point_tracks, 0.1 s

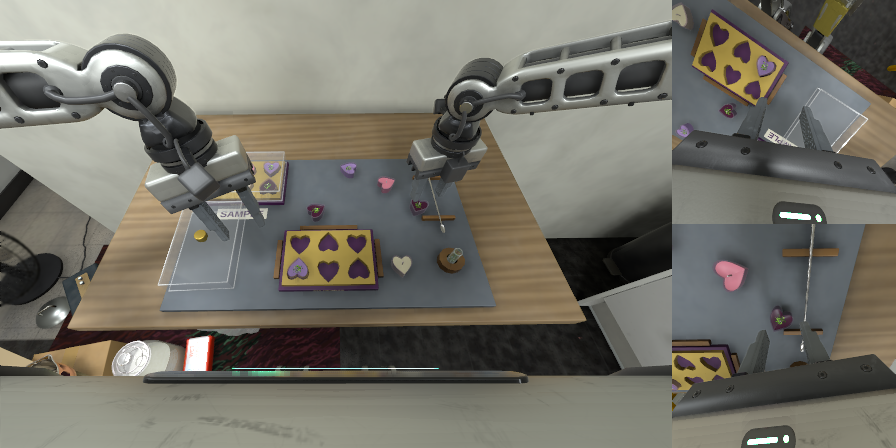R 185 -64 516, 1 53 85, 97 -20 12, 43. L -145 1 391, 20 65 73, -93 37 -8, 46. Base. Head 0 58. Camera 479, 0 -53 -85
0: (449.3, 143.2, 0.415)
1: (412.4, 193.8, 0.512)
2: (441.8, 188.0, 0.520)
10: (191.7, 157.2, 0.303)
11: (218.6, 231.8, 0.388)
12: (260.3, 215.6, 0.393)
base: (0.000, 0.000, 0.000)
head: (-0.001, 1.013)

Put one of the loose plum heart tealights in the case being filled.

0: (446.7, 149.0, 0.425)
1: (410.8, 197.3, 0.523)
2: (439.7, 191.4, 0.530)
10: (161.6, 152.8, 0.310)
11: (204.3, 231.6, 0.387)
12: (240.0, 203.8, 0.405)
